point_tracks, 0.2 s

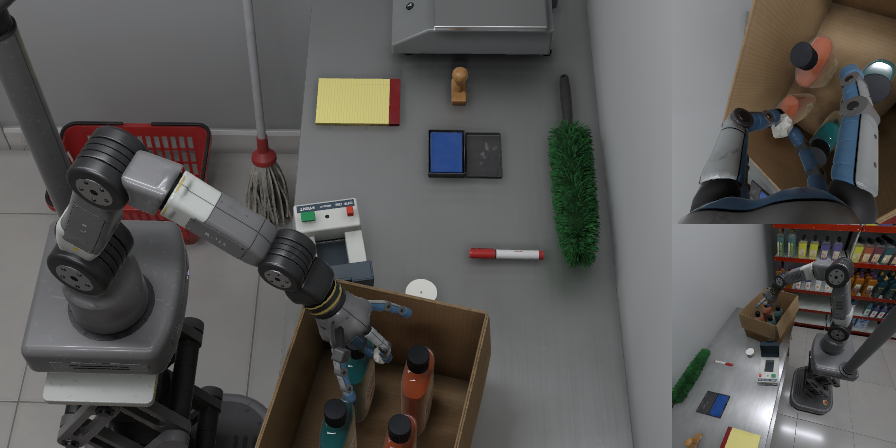R 63 192 1657, 57 63 54, -62 -11 78, 17, tips 0 -15 122, 77 0 122, 0 15 122, -76 0 122. Camera 1757, -4 -57 -82
0: (331.4, 305.3, 1.592)
1: (385.5, 355.4, 1.643)
2: (369.5, 350.4, 1.671)
3: (0.000, -0.015, 0.122)
4: (0.077, 0.000, 0.122)
5: (0.000, 0.015, 0.122)
6: (-0.076, 0.000, 0.122)

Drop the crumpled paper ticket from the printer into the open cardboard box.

0: (331.4, 305.3, 1.592)
1: (384.2, 355.0, 1.645)
2: (370.7, 350.7, 1.669)
3: (0.000, -0.018, 0.121)
4: (0.082, 0.000, 0.119)
5: (0.000, 0.017, 0.122)
6: (-0.077, 0.000, 0.121)
